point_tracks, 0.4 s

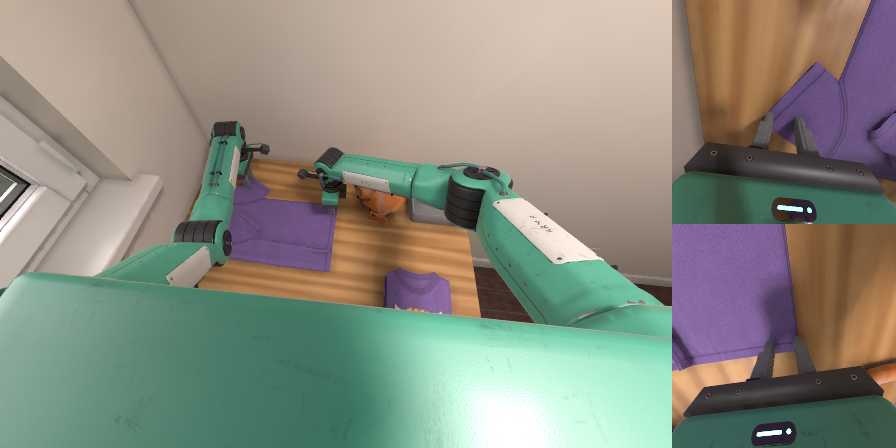R -12 -56 890, 1 50 87, 10 -86 50, 28. L -315 -158 950, 0 51 86, -10 86 -50, 31. Base. Head 6 60. Camera 765, 0 -50 -87
0: (330.7, 184.2, 0.786)
1: (330.7, 212.4, 0.878)
2: (332.2, 200.5, 0.902)
10: (237.6, 155.1, 0.847)
11: (246.2, 184.8, 0.937)
12: (250.0, 173.9, 0.963)
base: (0.000, 0.000, 0.000)
head: (0.103, 1.046)

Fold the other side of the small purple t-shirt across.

0: (330.6, 185.6, 0.792)
1: (330.6, 213.4, 0.884)
2: (332.1, 201.6, 0.908)
10: (238.3, 156.5, 0.852)
11: (246.8, 185.9, 0.943)
12: (250.5, 175.1, 0.968)
